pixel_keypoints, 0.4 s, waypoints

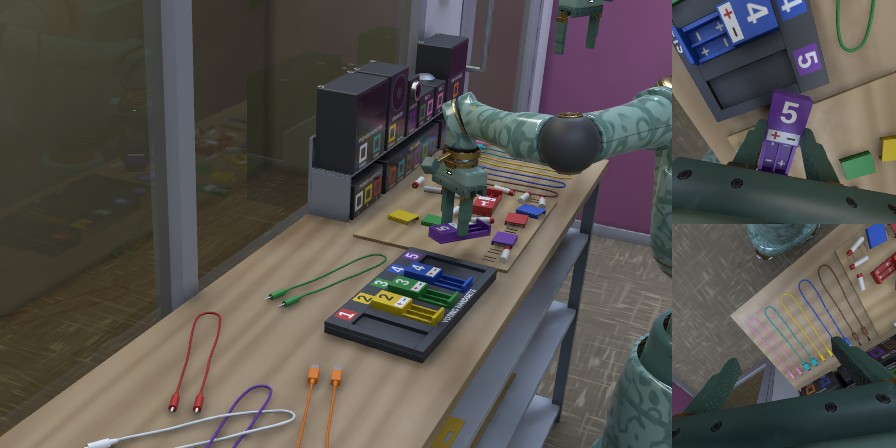R 556 -414 2106, -4 92 40, -76 23 -61, 110. L 224 2 1708, -4 93 36, -47 -34 82, 41. Base. Camera 1555, 4 -91 -40

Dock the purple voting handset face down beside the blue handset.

R744156500 L623423477614509477610523476 B500500500
